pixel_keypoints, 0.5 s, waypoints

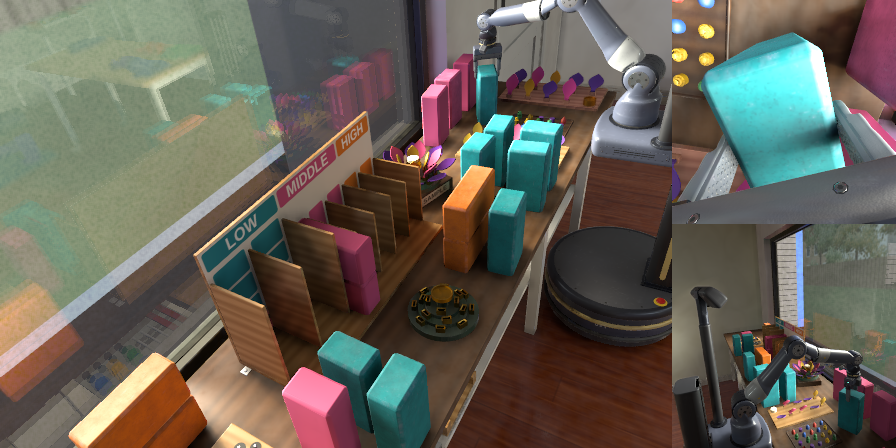R 639 -634 2147, 16 79 60, -98 6 20, 78. Base. Camera 1094, -16 -79 -60

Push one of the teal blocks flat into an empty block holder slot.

R649231498658273500640275497
